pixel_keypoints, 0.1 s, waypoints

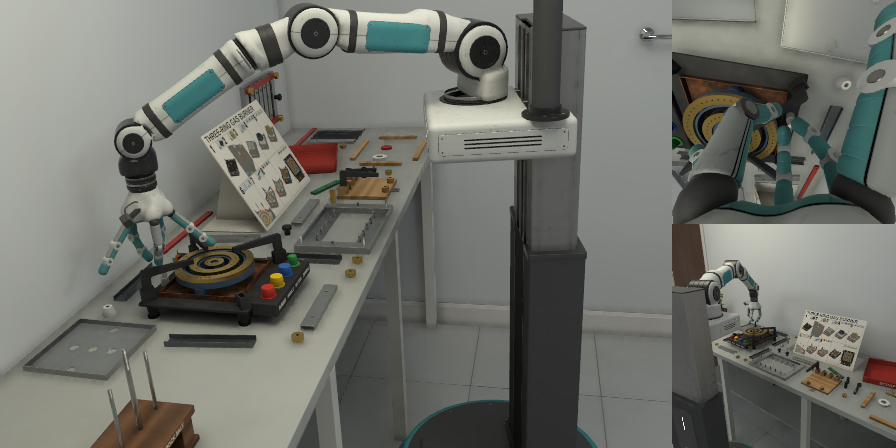R -375 66 1527, 8 93 37, -48 -29 83, 19, tips 0 -18 147, 113 -37 129, 10 14 146, -10 14 147, -111 -36 131. Base. Camera 735, -8 -92 -37

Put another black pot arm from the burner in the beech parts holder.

R312479505324563507320555503t500501500i500500500m499500499r500500499l498499497 B500499500
